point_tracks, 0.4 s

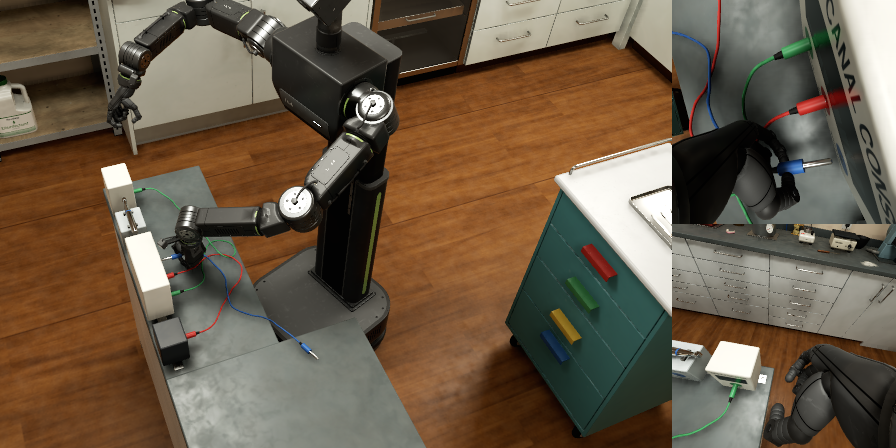R -596 -281 2169, 31 86 40, -95 29 11, 18, tips 14 18 90, 14 61 91, 6 37 62, -8 34 55, -18 33 50. L -433 86 2083, -60 3 80, -50 -79 -35, 4, tips 14 -27 91, 18 -47 92, 5 -38 52, -9 -36 46, -19 -35 43. Base. Camera 1670, 7 -66 -74
0: (109.6, 85.9, 2.120)
1: (133.5, 123.0, 2.167)
2: (121.4, 127.0, 2.171)
3: (0.014, 0.018, 0.090)
4: (0.014, 0.061, 0.091)
5: (0.006, 0.037, 0.062)
6: (-0.008, 0.034, 0.055)
7: (-0.018, 0.033, 0.050)
10: (197.5, 254.6, 1.987)
11: (175.4, 250.9, 2.079)
12: (180.3, 257.6, 2.087)
13: (0.014, -0.027, 0.091)
14: (0.018, -0.047, 0.092)
15: (0.005, -0.038, 0.052)
16: (-0.009, -0.036, 0.046)
17: (-0.019, -0.035, 0.043)
base: (0.000, 0.000, 0.000)

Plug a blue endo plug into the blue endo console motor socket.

0: (109.5, 85.9, 2.120)
1: (133.5, 123.0, 2.167)
2: (121.3, 127.0, 2.171)
4: (0.013, 0.061, 0.091)
10: (197.6, 255.2, 1.989)
11: (173.7, 252.2, 2.078)
12: (177.6, 258.0, 2.085)
13: (0.016, -0.040, 0.084)
14: (0.017, -0.035, 0.084)
15: (0.005, -0.038, 0.051)
16: (-0.009, -0.036, 0.047)
17: (-0.018, -0.035, 0.042)
